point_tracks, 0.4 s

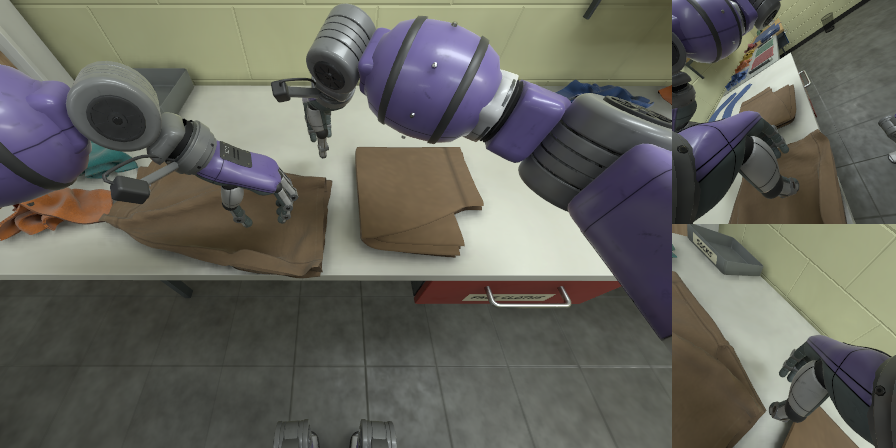R -34 -164 527, 1 61 79, -28 -76 59, 40, tips 15 19 125, 21 74 126, 4 75 125, -13 75 122. L -117 -11 426, -4 58 82, -96 19 -19, 40, tips 15 -19 124, 21 -74 125, 4 -74 125, -12 -75 122. Base. Head 0 55. Camera 1259, 0 -57 -82
0: (313.6, 80.1, 0.432)
1: (321.8, 150.9, 0.509)
2: (314.7, 133.9, 0.545)
3: (0.015, 0.019, 0.125)
4: (0.021, 0.074, 0.126)
5: (0.004, 0.075, 0.125)
6: (-0.013, 0.075, 0.122)
10: (246.3, 159.4, 0.328)
11: (244.7, 219.7, 0.420)
12: (281.6, 213.0, 0.431)
13: (0.015, -0.019, 0.124)
14: (0.021, -0.074, 0.125)
15: (0.004, -0.074, 0.125)
16: (-0.012, -0.075, 0.122)
base: (0.000, 0.000, 0.000)
head: (0.002, 0.960)

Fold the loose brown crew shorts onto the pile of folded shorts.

0: (307.5, 93.4, 0.453)
1: (316.1, 159.6, 0.529)
2: (309.8, 142.5, 0.565)
10: (295.9, 182.2, 0.331)
11: (282.8, 233.7, 0.427)
12: (318.7, 232.3, 0.432)
13: (0.015, -0.020, 0.124)
